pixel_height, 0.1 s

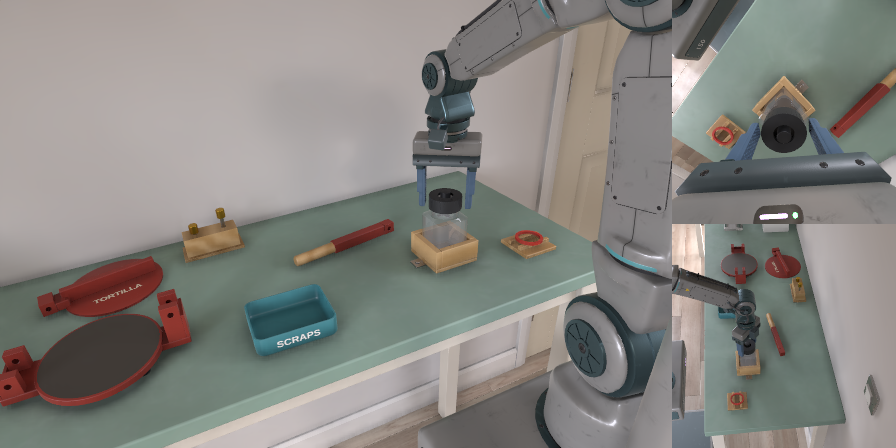R 168 372 745, 0 100 1, -96 0 30, 70. Camera 494, -4 48 88, 100 8 0

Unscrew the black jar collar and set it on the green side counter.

R444199121500546501500
